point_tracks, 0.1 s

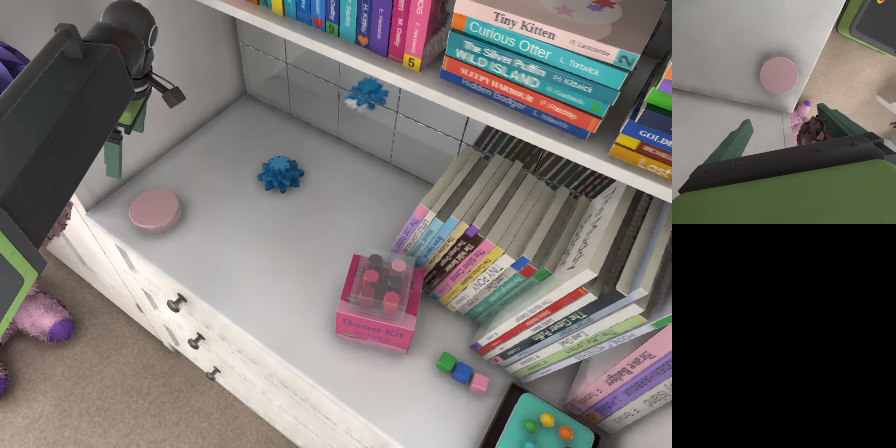R -385 -140 886, -35 55 76, -8 79 -61, 110. Camera 816, 1 -61 -79
0: (126.5, 97.4, 0.795)
1: (136.8, 123.1, 0.926)
2: (111.9, 172.1, 0.846)

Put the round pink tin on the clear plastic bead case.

0: (131.1, 110.9, 0.817)
1: (141.1, 134.3, 0.948)
2: (117.2, 183.1, 0.868)
